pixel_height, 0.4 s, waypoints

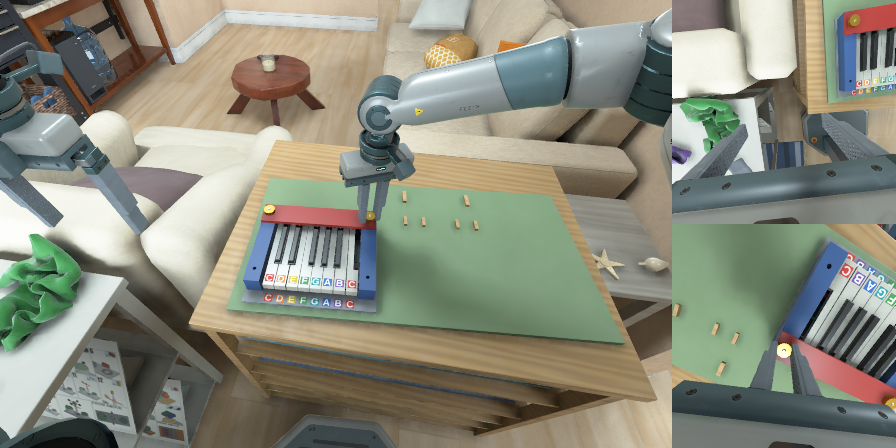R 75 506 445, 0 100 0, -97 0 -25, 22. L -365 350 298, 0 100 0, 100 0 -9, 128. Base. Camera 586, 0 77 64, 100 0 0

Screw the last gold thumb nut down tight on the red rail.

R368214080500574500494 L093219236500500500500 B500500500
